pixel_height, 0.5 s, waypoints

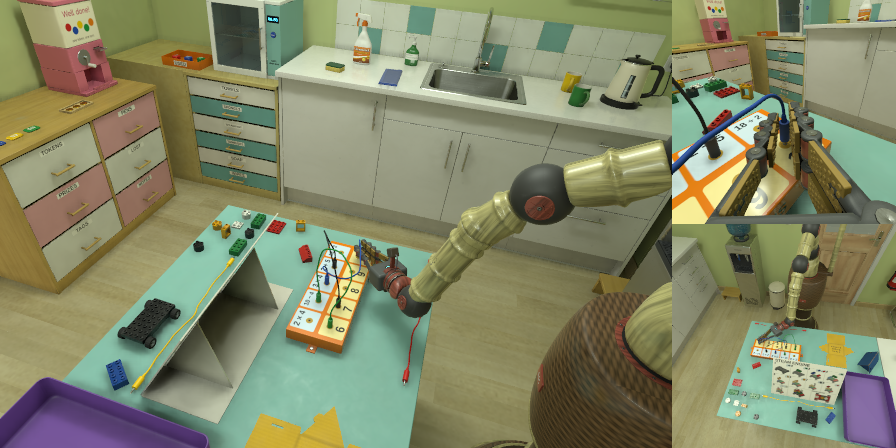R 127 810 956, -41 18 89, 91 -1 42, 12. Base. Camera 887, 4 60 80, 100 -6 0

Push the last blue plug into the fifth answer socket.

R361252065500500500488 B500500500
